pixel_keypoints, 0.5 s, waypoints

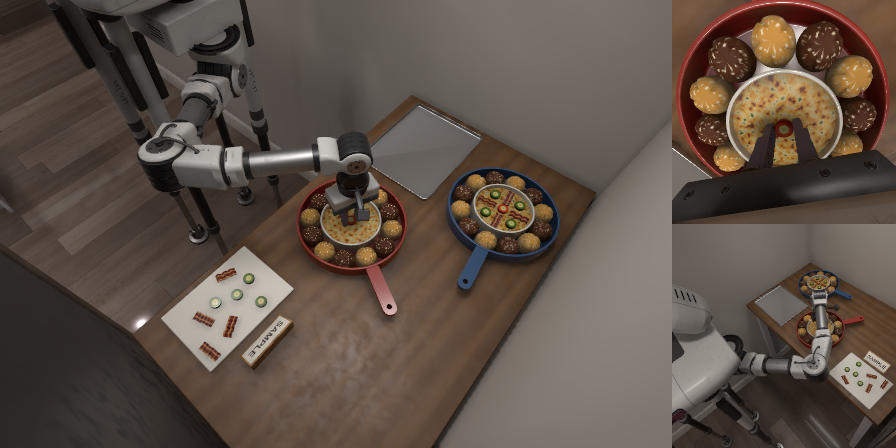R 36 -14 938, 1 55 84, -90 37 -23, 25. Camera 830, 0 -54 -84

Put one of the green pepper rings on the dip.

R514437481524479485502492481
